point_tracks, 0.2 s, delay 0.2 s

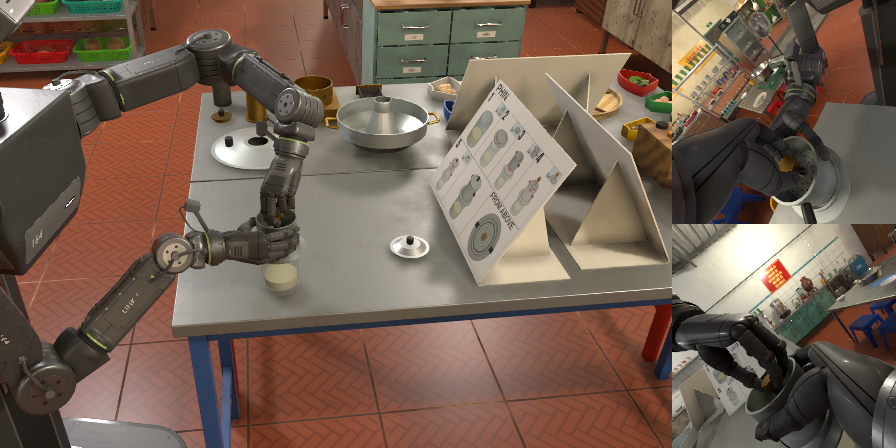R -112 3 1263, 52 -36 77, 85 28 -44, 72, tips 13 -4 104, 18 81 105, 4 81 105, -11 81 102, -23 78 90. L -111 -14 1254, 1 83 56, 36 -53 77, 14, tips 13 -25 105, 20 -53 106, 5 -52 105, -8 -35 48, -18 -35 43. Base. Camera 836, 0 -84 -55
0: (235.1, 249.8, 1.170)
1: (255.9, 217.9, 1.283)
2: (295.9, 231.9, 1.243)
3: (0.013, -0.004, 0.104)
4: (0.018, 0.081, 0.105)
5: (0.004, 0.081, 0.105)
6: (-0.011, 0.081, 0.102)
7: (-0.023, 0.078, 0.090)
10: (271.2, 158.9, 1.187)
11: (279.5, 210.8, 1.267)
12: (271.6, 220.3, 1.241)
13: (0.013, -0.025, 0.105)
14: (0.020, -0.053, 0.106)
15: (0.005, -0.052, 0.105)
16: (-0.008, -0.035, 0.048)
17: (-0.018, -0.035, 0.043)
base: (0.000, 0.000, 0.000)

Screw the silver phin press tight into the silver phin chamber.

0: (235.2, 250.8, 1.170)
1: (259.0, 220.0, 1.280)
2: (292.5, 231.7, 1.246)
3: (0.010, 0.018, 0.105)
4: (0.018, 0.071, 0.107)
5: (0.003, 0.075, 0.105)
6: (-0.011, 0.078, 0.102)
10: (272.1, 158.4, 1.187)
11: (279.8, 214.0, 1.257)
12: (270.5, 217.2, 1.248)
13: (0.015, -0.041, 0.099)
14: (0.018, -0.040, 0.102)
15: (0.004, -0.045, 0.103)
